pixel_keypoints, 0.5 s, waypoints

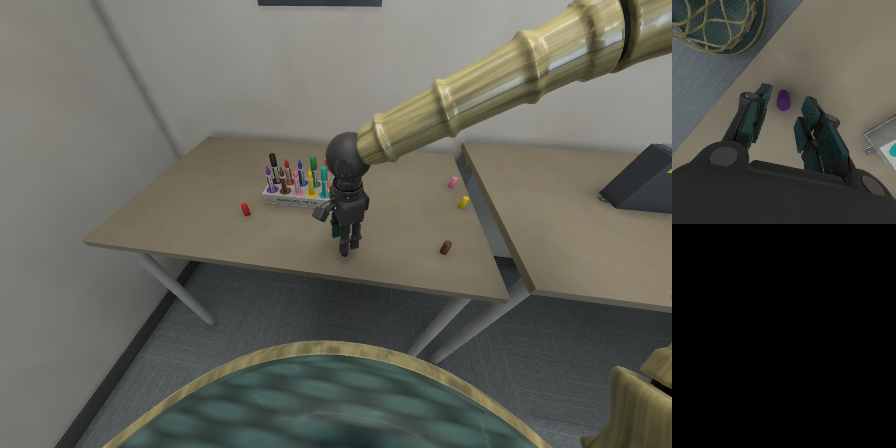R 23 35 582, 0 69 72, -36 -68 64, 41. Base. Camera 518, 0 -69 -72

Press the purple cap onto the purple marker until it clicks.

R509480539513542534504516532 B500500500
